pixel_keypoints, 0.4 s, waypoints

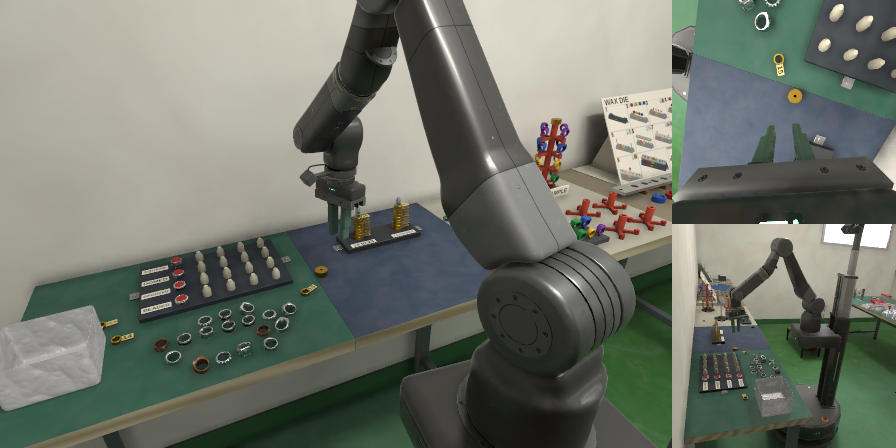R 7 16 927, -2 91 41, -71 -30 63, 24. Base. Camera 1358, -3 -88 -47

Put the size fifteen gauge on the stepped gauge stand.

R475493473483571474469561473 B500500500
